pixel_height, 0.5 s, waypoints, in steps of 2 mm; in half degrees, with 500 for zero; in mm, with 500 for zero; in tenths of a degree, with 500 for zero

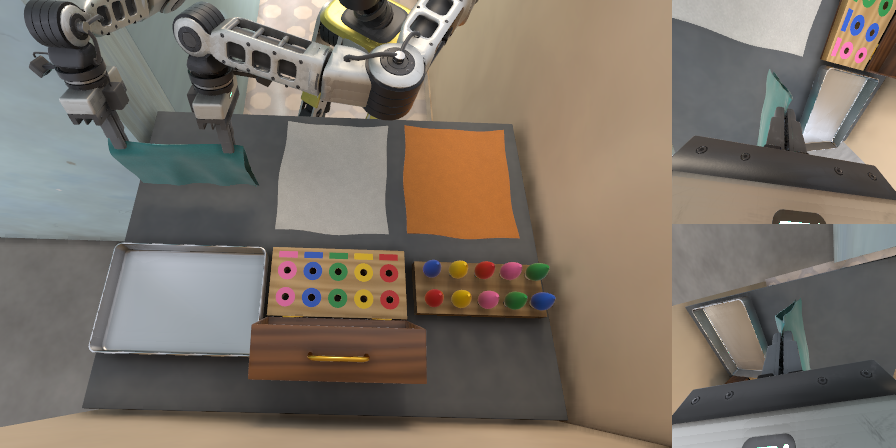R -398 590 402, -1 95 -31, 3 31 95, 3. L -191 590 396, -1 95 -31, -3 -31 -95, 3. Base. Camera 1561, 2 93 37, 100 -2 0

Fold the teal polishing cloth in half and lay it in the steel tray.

R111142498484500500503 L225146498485500500503 B500500500
